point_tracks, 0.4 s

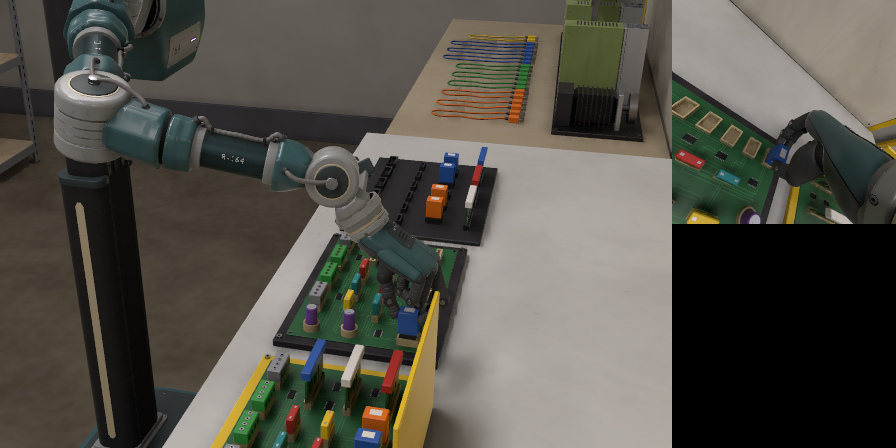R 102 120 1197, 1 91 42, 97 11 -24, 22, tips 15 28 124, 23 65 125, 7 65 125, -10 43 56, -22 42 51. Base. Camera 697, 0 -90 -44
0: (411.9, 231.4, 1.146)
1: (394.0, 308.4, 1.202)
2: (424.5, 312.4, 1.192)
3: (0.015, 0.028, 0.124)
4: (0.023, 0.065, 0.125)
5: (0.007, 0.065, 0.125)
6: (-0.010, 0.043, 0.056)
7: (-0.022, 0.042, 0.051)
base: (0.000, 0.000, 0.000)

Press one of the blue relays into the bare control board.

0: (410.6, 243.0, 1.154)
1: (397.7, 319.5, 1.209)
2: (417.3, 322.3, 1.202)
3: (0.017, 0.049, 0.117)
4: (0.022, 0.055, 0.121)
5: (0.006, 0.054, 0.120)
